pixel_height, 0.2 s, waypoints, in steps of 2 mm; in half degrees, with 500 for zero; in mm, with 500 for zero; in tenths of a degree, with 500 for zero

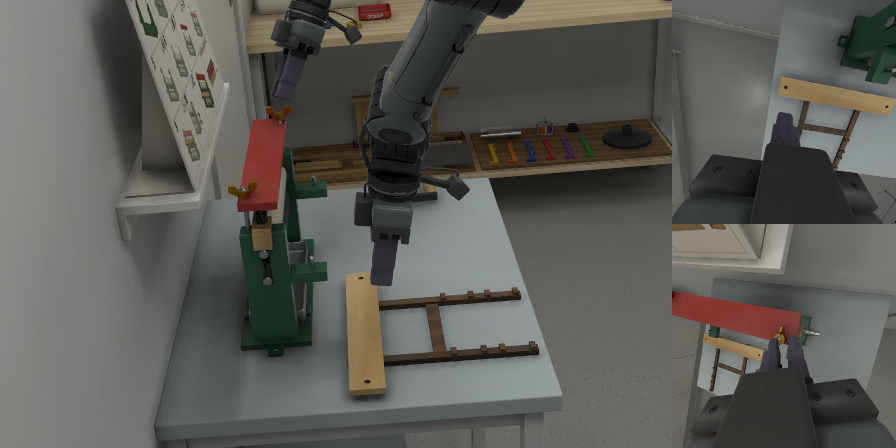R -143 588 1702, -39 85 -36, -38 21 90, 14. L 2 694 1226, -18 98 0, -1 0 100, 0. Base. Camera 1648, -4 45 89, 100 9 0

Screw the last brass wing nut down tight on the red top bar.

R280090531513531497486 L381274477 B500500500
